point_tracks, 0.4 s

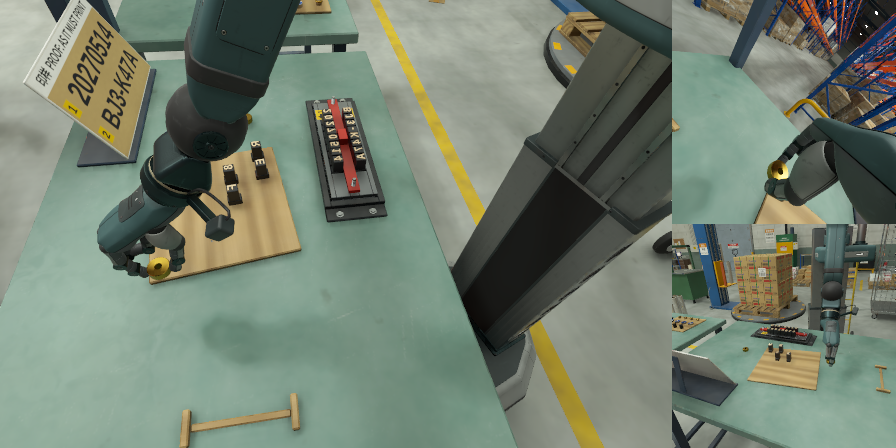R -239 58 499, -4 60 80, -96 19 -20, 13, tips 16 26 124, 15 65 126, 6 43 66. Base. Camera 555, 4 -60 -80
0: (118.3, 209.5, 0.404)
1: (169.0, 263.4, 0.503)
2: (142.7, 268.7, 0.496)
3: (0.016, 0.026, 0.124)
4: (0.015, 0.065, 0.126)
5: (0.006, 0.043, 0.066)
base: (0.000, 0.000, 0.000)

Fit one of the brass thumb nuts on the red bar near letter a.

0: (216.4, 163.3, 0.453)
1: (241.0, 221.6, 0.550)
2: (227.1, 223.4, 0.548)
3: (0.016, 0.037, 0.121)
4: (0.017, 0.053, 0.123)
5: (0.006, 0.044, 0.063)
